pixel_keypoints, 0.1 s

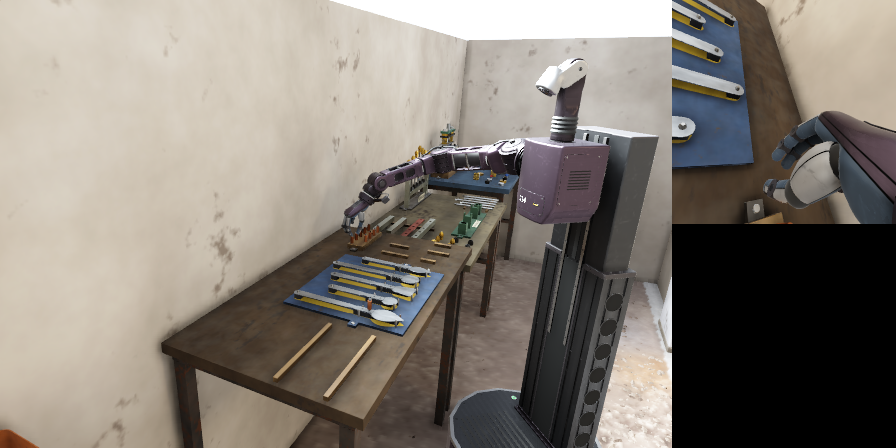R 66 29 1644, -1 95 32, -92 11 -37, 19, tips 12 24 105, 20 55 105, 6 55 105, -8 34 56, -18 33 50. Base. Camera 1462, 1 -95 -32

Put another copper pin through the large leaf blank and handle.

R517462531521506531511508531i500500500r500500500l501500499 B500500500
